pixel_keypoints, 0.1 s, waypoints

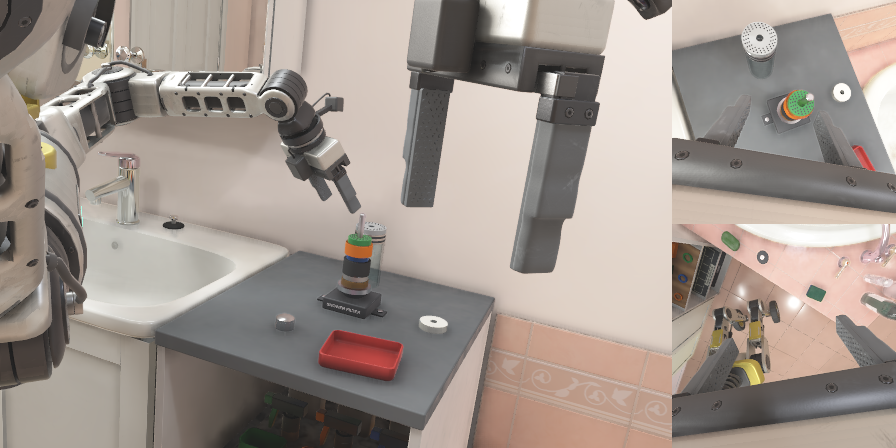R 75 -6 380, -11 96 27, 36 29 -89, 110. L 4 -43 1127, 40 72 57, 59 28 -76, 72. Base. Camera 453, 11 -96 -27

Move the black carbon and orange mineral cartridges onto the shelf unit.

R668153502 L484455511531545509500521510 B500500500
